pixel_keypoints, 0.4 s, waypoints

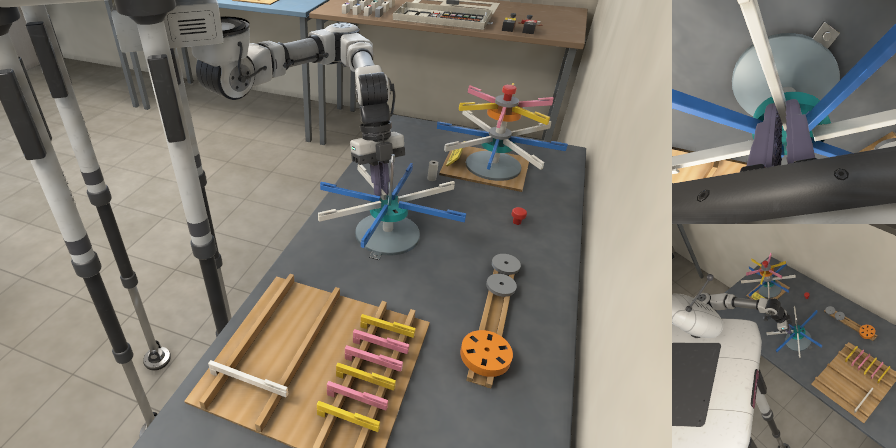R 103 -79 1148, 11 92 37, 93 -23 29, 7. Base. Camera 1538, -1 -79 -61

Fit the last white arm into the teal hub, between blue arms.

R540368496537448496552442499 B500500500
